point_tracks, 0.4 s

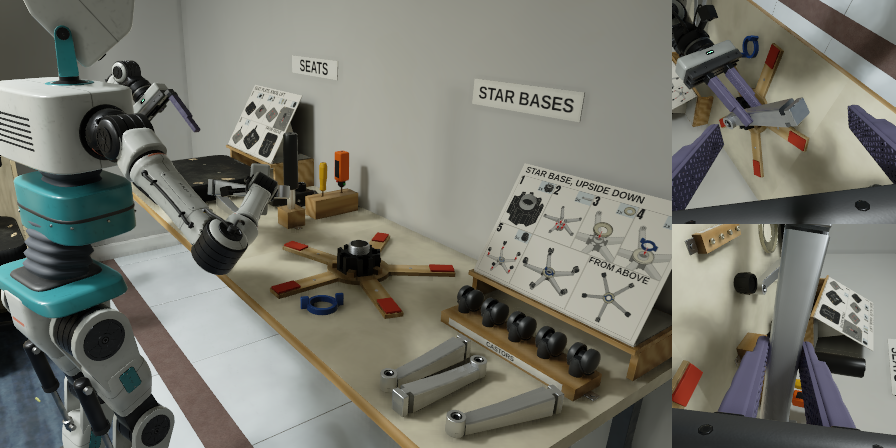R -227 -91 1566, -20 -2 98, 6 -100 -1, 30. L -440 -226 1562, 60 80 -6, -72 57 39, 128. Base. Camera 692, 1 -94 -35
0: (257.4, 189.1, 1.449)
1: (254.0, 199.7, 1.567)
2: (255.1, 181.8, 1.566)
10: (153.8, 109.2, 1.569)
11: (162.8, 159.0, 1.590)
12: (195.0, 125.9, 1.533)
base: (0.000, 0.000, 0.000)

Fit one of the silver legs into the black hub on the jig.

0: (257.3, 188.9, 1.449)
1: (254.0, 197.6, 1.566)
2: (254.9, 183.3, 1.566)
10: (161.0, 110.2, 1.569)
11: (178.9, 156.7, 1.625)
12: (189.9, 132.4, 1.502)
